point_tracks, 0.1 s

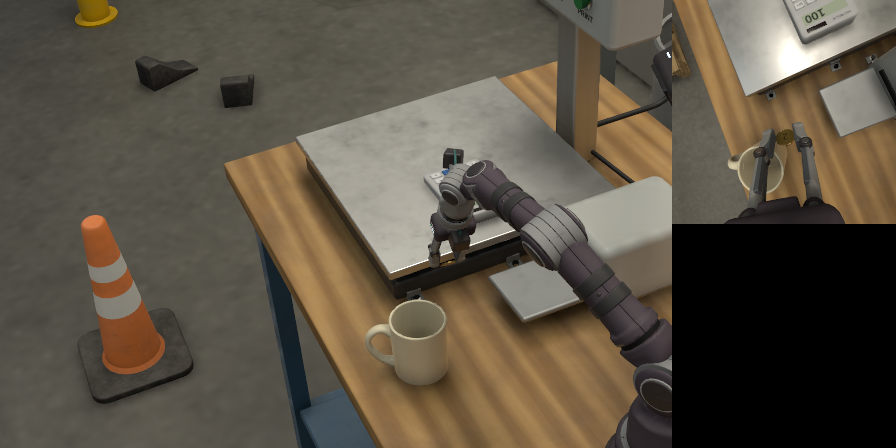R 154 42 1469, 1 48 88, 97 -21 11, 23. Camera 1108, -11 -78 -62
0: (454.2, 211.4, 1.364)
1: (431.2, 257.0, 1.467)
2: (461.3, 250.2, 1.472)

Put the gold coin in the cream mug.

0: (428.4, 217.0, 1.351)
1: (413.5, 283.8, 1.432)
2: (440.8, 277.3, 1.438)
